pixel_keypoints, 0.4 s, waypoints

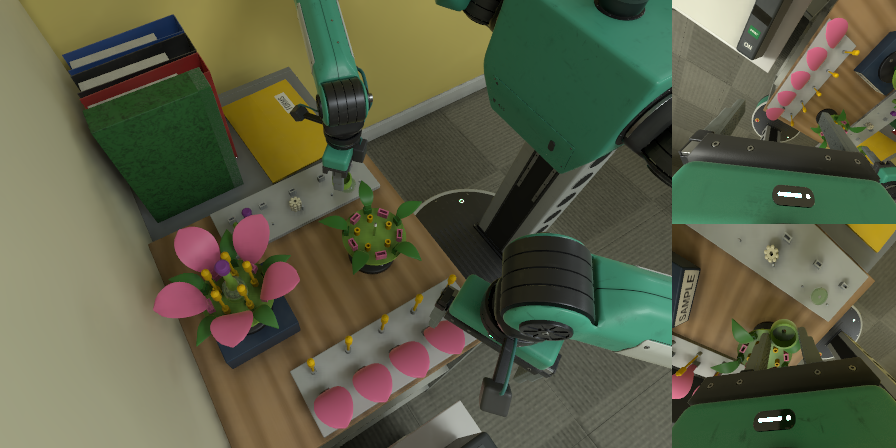R 13 -101 898, 1 49 87, 29 -84 47, 41. L 183 155 552, 1 49 87, -82 -50 29, 110. Base. Camera 1716, -1 -50 -87

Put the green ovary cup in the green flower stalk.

R544419431537490440539457438 L673637499 B500500500
